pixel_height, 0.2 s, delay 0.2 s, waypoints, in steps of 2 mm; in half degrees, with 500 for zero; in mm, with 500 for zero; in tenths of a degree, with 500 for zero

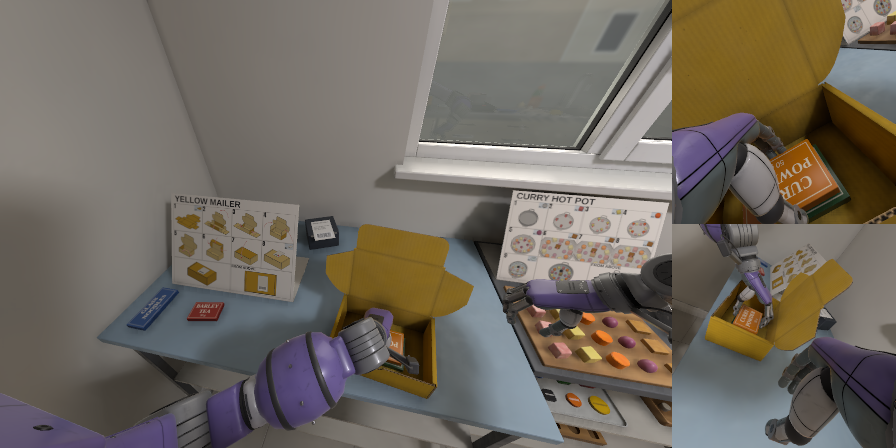R 408 455 251, 0 100 0, -84 0 55, 42, tips 15 18 124, 21 75 125, 4 75 126, -13 76 122. L 120 578 272, 14 99 -1, -31 3 -95, 69, tips 15 -5 125, 21 -89 125, 4 -89 125, -13 -89 121. Base. Camera 1395, 0 60 80, 100 0 0

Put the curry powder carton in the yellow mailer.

R528323470501499500501t500500500i500500500m500500500r500499500 L382342406500500500487t500501500i500501500m500501500r500501500 B500500500
